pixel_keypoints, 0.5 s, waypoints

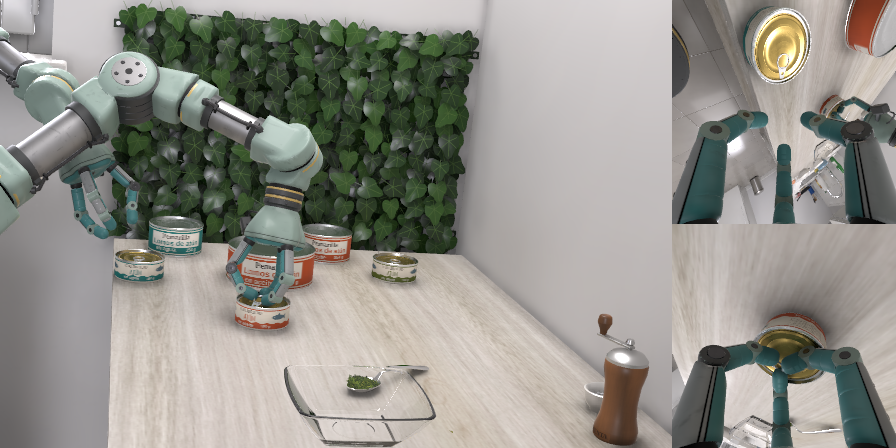R -116 121 1630, -21 98 -6, 97 21 12, 12, tips 0 -14 131, 5 3 125, -20 6 135. L -365 -2 1732, 45 89 -9, 79 -35 50, 44, tips 0 30 146, 25 -15 146, -26 -15 147. Camera 523, 10 -97 -22

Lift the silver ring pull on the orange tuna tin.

R442502499419613500431617499t500518487i486491487m531488473 L249402500296489499263507501t500500500i500500500m500500499
